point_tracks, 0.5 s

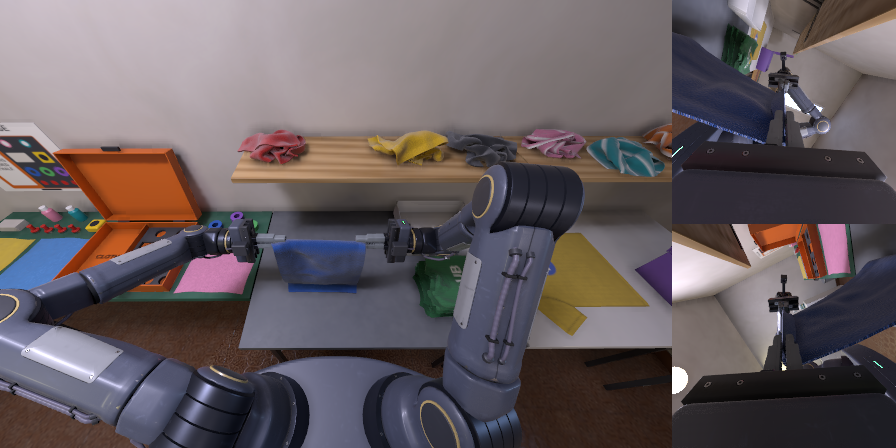R 64 46 592, -100 0 0, 0 87 50, 5. L -144 45 593, 100 -1 0, 0 -87 -50, 4. Base. Head 0 48. Camera 771, 0 -67 -74
0: (404.5, 240.1, 0.593)
1: (359.4, 236.3, 0.586)
2: (358.9, 244.2, 0.599)
10: (235.1, 240.1, 0.592)
11: (280.0, 236.1, 0.587)
12: (281.1, 243.6, 0.598)
base: (0.000, 0.000, 0.000)
head: (0.002, 0.837)

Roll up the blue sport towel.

0: (404.7, 239.9, 0.593)
1: (359.3, 234.9, 0.594)
2: (359.5, 245.1, 0.590)
10: (235.0, 240.0, 0.592)
11: (280.6, 235.8, 0.594)
12: (280.4, 243.9, 0.592)
head: (0.005, 0.836)
